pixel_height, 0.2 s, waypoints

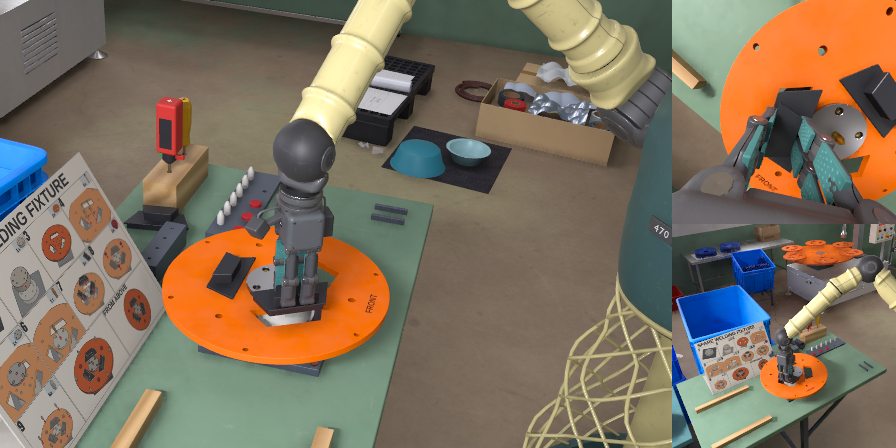R 1 767 1096, 0 100 0, -31 0 95, 30. Base. Camera 911, 4 51 86, 100 -9 0

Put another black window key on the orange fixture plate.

R291291134500500501470 B500500500
